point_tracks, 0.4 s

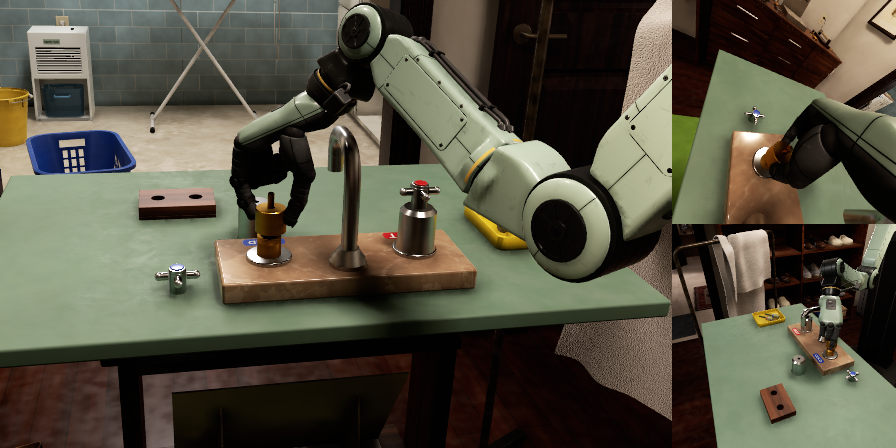R -85 -18 1010, -4 92 38, -94 -16 30, 19, tips 20 30 148, 20 82 150, 8 54 76, -13 52 68. Base. Camera 1278, 4 -92 -39
0: (271.0, 119.5, 0.964)
1: (284.1, 211.4, 1.004)
2: (256.7, 206.8, 1.015)
3: (0.020, 0.030, 0.148)
4: (0.020, 0.082, 0.150)
5: (0.008, 0.054, 0.076)
6: (-0.013, 0.052, 0.068)
base: (0.000, 0.000, 0.000)

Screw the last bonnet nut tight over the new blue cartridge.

0: (271.5, 128.3, 0.968)
1: (276.9, 219.2, 1.008)
2: (263.3, 214.8, 1.020)
3: (0.024, 0.058, 0.140)
4: (0.024, 0.055, 0.142)
5: (0.008, 0.053, 0.077)
